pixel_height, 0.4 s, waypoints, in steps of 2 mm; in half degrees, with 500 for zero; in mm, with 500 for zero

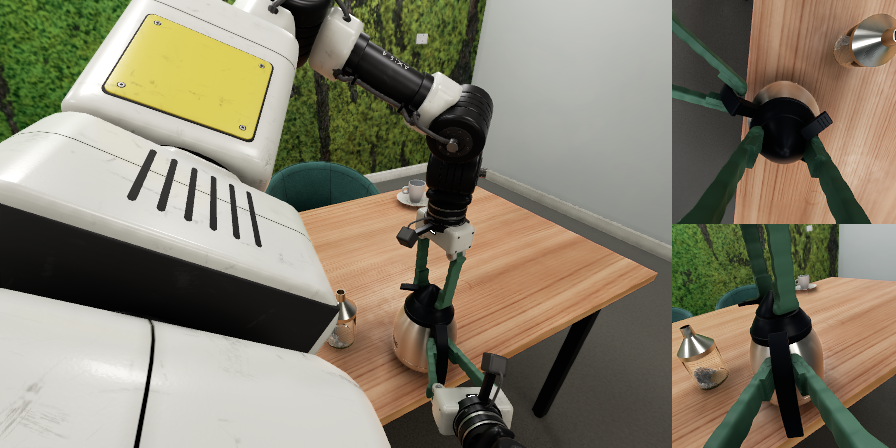R 189 512 430, -3 24 97, 100 0 3, 12. L 186 449 518, 1 100 1, -45 0 90, 50. Camera 1360, 0 50 86, 100 0 0

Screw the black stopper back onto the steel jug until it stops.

R439348424500499500488 L430292452500589501497
